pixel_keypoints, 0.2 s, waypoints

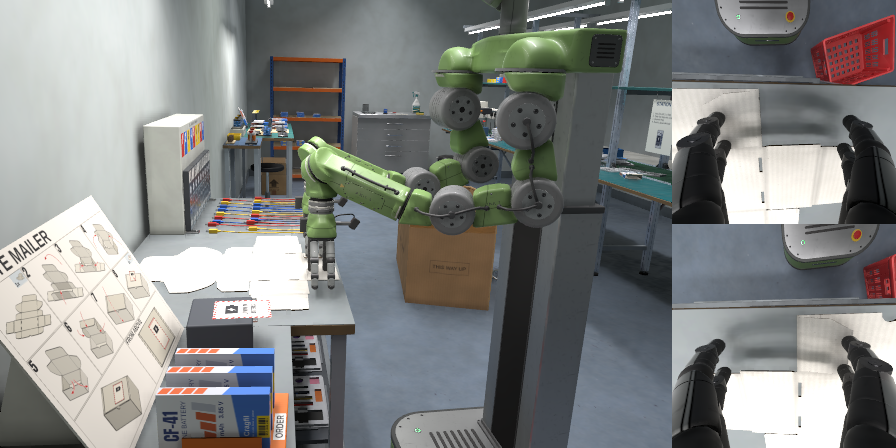R -63 53 1544, -3 95 32, 10 32 -94, 126, tips 18 -74 147, 18 73 147, -18 73 147, -18 -74 147. L -37 119 1298, -2 98 19, 11 19 -98, 126, tips 18 74 147, 18 -74 147, -18 -72 147, -18 74 147. Base. Camera 478, 3 -97 -26

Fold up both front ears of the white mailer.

R478467501475515501478544501i500498501m500491503r500500500 L484502502486590502481564502t500500500i500500500m500501501 B500500500
